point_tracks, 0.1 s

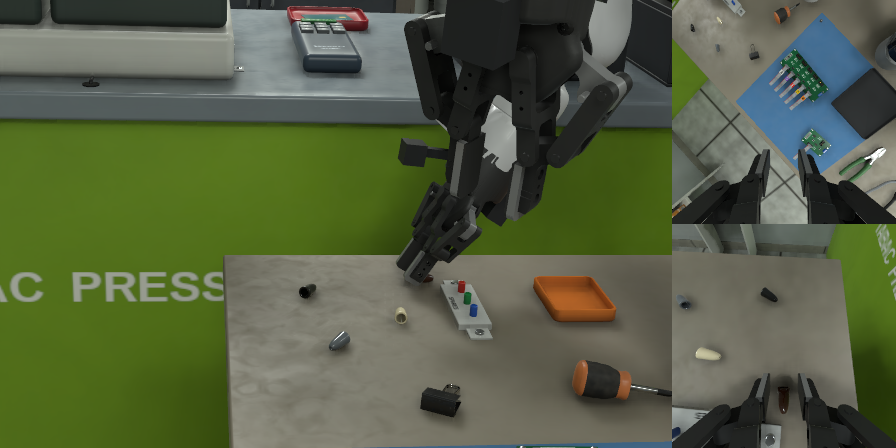R 94 39 1274, -56 80 20, -19 -36 91, 30. L 94 -33 656, -7 85 52, 79 37 -49, 31. Camera 525, 5 -93 -36
0: (479.5, 171.2, 1.250)
1: (423.4, 265.7, 1.251)
2: (412.0, 248.6, 1.297)
10: (527.4, -32.8, 0.594)
11: (532.6, 180.9, 0.644)
12: (458.2, 151.5, 0.669)

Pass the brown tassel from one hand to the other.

0: (478.9, 173.6, 1.250)
1: (423.1, 268.2, 1.252)
2: (411.8, 251.0, 1.298)
10: (527.0, -32.6, 0.594)
11: (532.5, 181.0, 0.644)
12: (458.0, 151.6, 0.669)
